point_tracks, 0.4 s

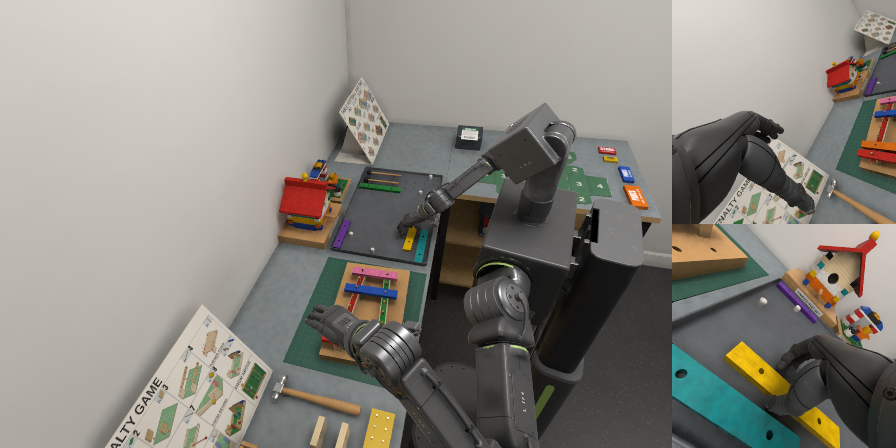R 278 44 1515, 7 75 66, -95 -15 27, 35, tips 12 15 105, 20 63 105, 5 63 105, -8 34 56, -18 33 50. L 1 210 772, -16 55 82, 62 70 -34, 81, tips 13 10 103, 18 -89 104, 3 -90 105, -11 -90 102, -24 -88 86. Base. Camera 1845, -7 -75 -66
0: (410.3, 210.0, 1.436)
1: (415.8, 235.7, 1.507)
2: (401.3, 233.4, 1.522)
3: (0.012, 0.015, 0.105)
4: (0.020, 0.063, 0.105)
5: (0.005, 0.063, 0.105)
6: (-0.008, 0.034, 0.056)
7: (-0.018, 0.033, 0.050)
10: (346.9, 309.1, 0.673)
11: (352.2, 353.3, 0.754)
12: (319.6, 311.8, 0.789)
13: (0.013, 0.010, 0.103)
14: (0.018, -0.089, 0.104)
15: (0.003, -0.090, 0.105)
16: (-0.011, -0.090, 0.102)
17: (-0.024, -0.088, 0.086)
base: (0.000, 0.000, 0.000)

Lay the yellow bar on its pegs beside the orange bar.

0: (410.5, 210.7, 1.437)
1: (415.9, 236.4, 1.509)
2: (401.4, 234.1, 1.524)
6: (-0.008, 0.034, 0.055)
10: (347.0, 309.1, 0.673)
11: (352.3, 353.3, 0.754)
12: (319.7, 311.7, 0.789)
